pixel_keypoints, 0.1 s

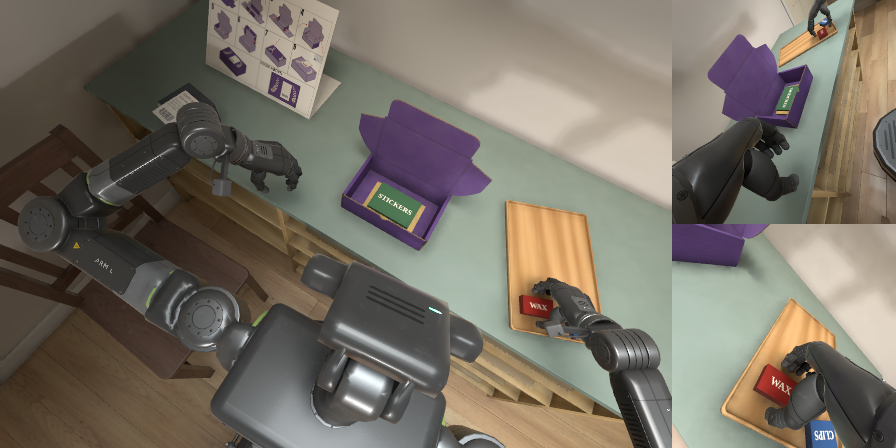R 492 200 778, -5 40 91, 19 -89 40, 65, tips 15 7 124, 21 87 125, 4 87 125, -12 88 122, -27 86 110. L -132 -84 728, -5 40 91, -97 19 -13, 39, tips 15 -20 124, 21 -74 126, 4 -73 125, -12 -74 121, -27 -77 109. Base. Camera 1602, 5 -40 -91

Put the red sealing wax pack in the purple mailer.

R732609521698652517696596520t500500500m500500500r500500500l499503499 Lt500499500i500500500m500500500r500500500l500500500 B500500500
